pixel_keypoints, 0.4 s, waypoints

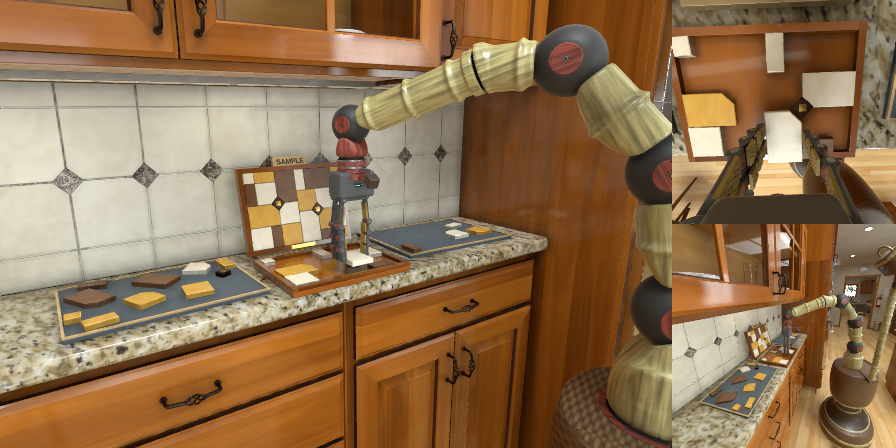R 37 58 1005, 2 97 23, 85 -14 51, 54. Base. Camera 351, -2 -97 -23

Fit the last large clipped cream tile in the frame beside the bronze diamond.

R515460499502540502526533498 B500500500
